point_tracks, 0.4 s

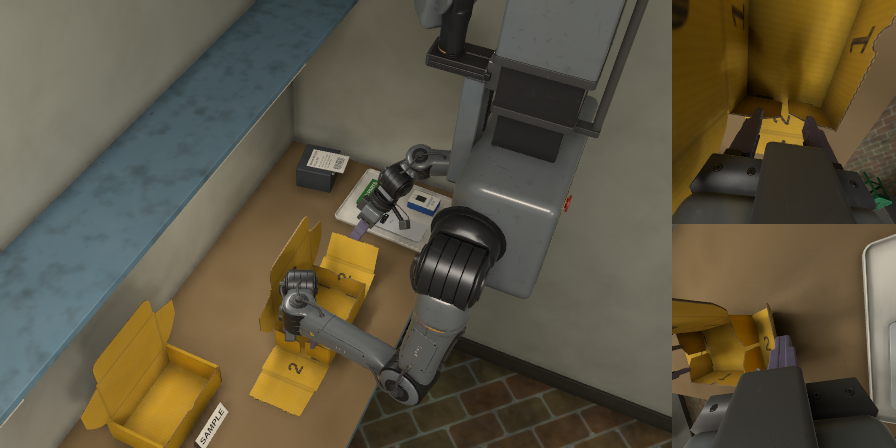R 55 31 1996, -49 68 55, 41 -37 83, 0. L -84 277 1799, -3 67 74, 91 32 -26, 58. Base. Camera 1603, 2 -67 -74
0: (378.4, 203.8, 1.931)
1: (353.7, 235.8, 1.988)
2: (356.6, 233.0, 2.004)
10: (300.3, 307.2, 1.710)
11: (315.1, 341.8, 1.789)
12: (286.5, 330.2, 1.809)
base: (0.000, 0.000, 0.000)

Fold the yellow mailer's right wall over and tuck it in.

0: (370.4, 215.5, 1.895)
1: (339.9, 253.4, 1.910)
2: (350.6, 244.0, 1.983)
10: (301.0, 309.0, 1.713)
11: (316.0, 343.6, 1.791)
12: (287.3, 332.0, 1.812)
